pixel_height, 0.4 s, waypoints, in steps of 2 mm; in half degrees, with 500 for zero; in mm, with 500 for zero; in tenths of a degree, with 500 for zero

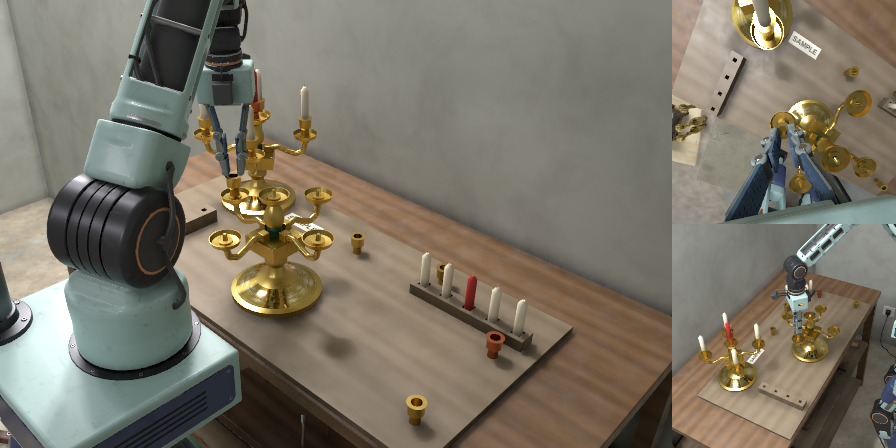R -179 572 1167, 3 100 -3, 100 -3 2, 14. Base. Camera 1613, 1 51 86, 100 -1 0

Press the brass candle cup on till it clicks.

R232166516500501500500 B500500500
